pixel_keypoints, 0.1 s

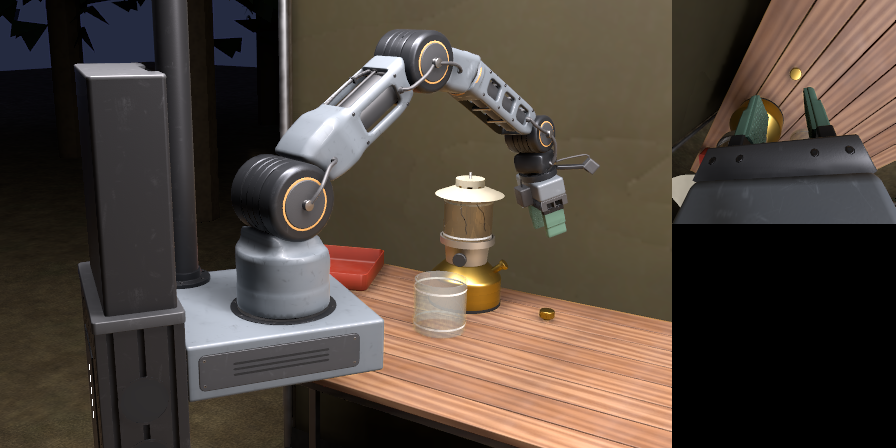R 414 1 1522, 28 89 35, 22 30 -93, 46. Base. Camera 588, 1 -97 -26

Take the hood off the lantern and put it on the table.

R686378495691450507717469488
